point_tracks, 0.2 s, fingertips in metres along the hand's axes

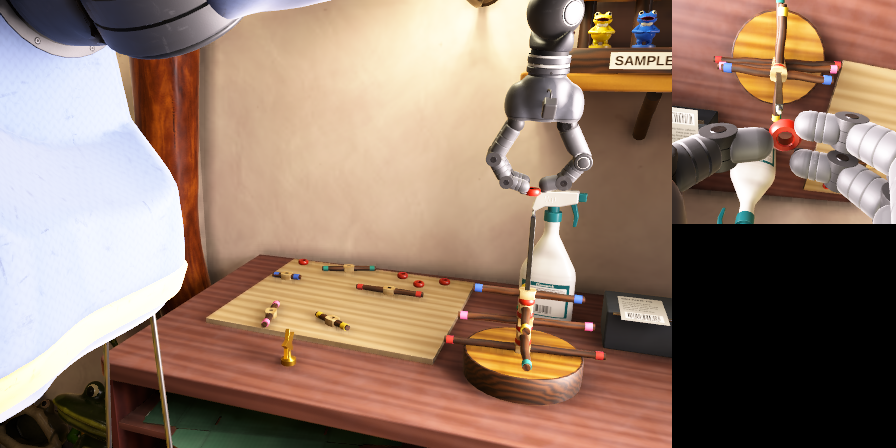R 308 -55 967, 0 93 37, -96 -10 25, 13, tips 0 -19 158, 15 16 160, -15 16 160. Base. Camera 524, 0 -96 -27
0: (541.5, 111.8, 0.923)
1: (543.0, 189.0, 0.963)
2: (521.2, 187.3, 0.971)
3 thumb: (0.000, -0.019, 0.158)
4 index: (0.015, 0.016, 0.160)
5 middle: (-0.015, 0.016, 0.160)
base: (0.000, 0.000, 0.000)

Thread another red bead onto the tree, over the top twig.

0: (541.6, 113.2, 0.922)
1: (543.2, 190.6, 0.961)
2: (523.5, 189.2, 0.968)
3 thumb: (0.000, -0.017, 0.157)
4 index: (0.015, 0.015, 0.160)
5 middle: (-0.015, 0.014, 0.160)
